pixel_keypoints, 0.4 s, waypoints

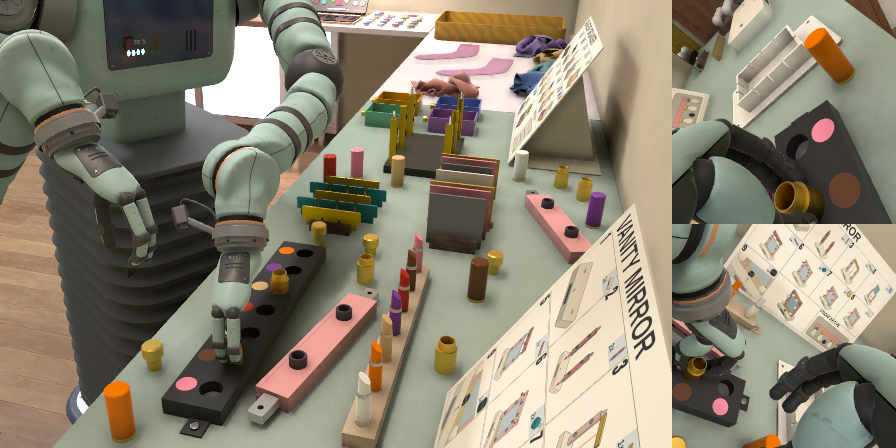R -227 24 719, -2 90 43, 78 28 -56, 40, tips 12 13 105, 21 65 106, 5 65 105. L -123 145 786, -1 90 44, -5 -44 90, 19, tips 13 -22 104, 20 -54 105, 5 -53 105. Base. Camera 513, 1 -90 -43

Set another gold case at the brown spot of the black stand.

R275373500272519502308546498t500499500i500500500m500500500 L389549501397673493395692509t501489497i499506498m500505498 B500500500
